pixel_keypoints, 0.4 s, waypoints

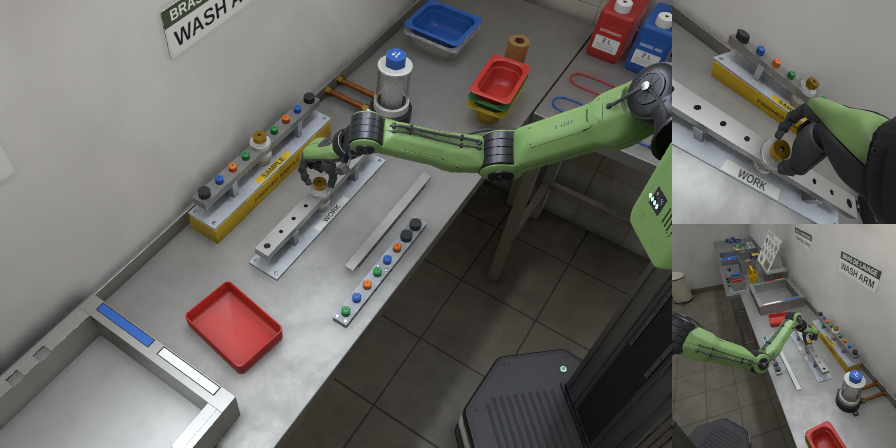R -37 -96 1460, -1 62 79, -83 -44 34, 18, tips 4 24 125, 28 69 125, 6 45 69, -10 42 61. Base. Camera 1183, 1 -62 -79

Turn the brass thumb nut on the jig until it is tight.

R482378500487437502479431498t506521498i497479496m500500499r500500500 B500500500
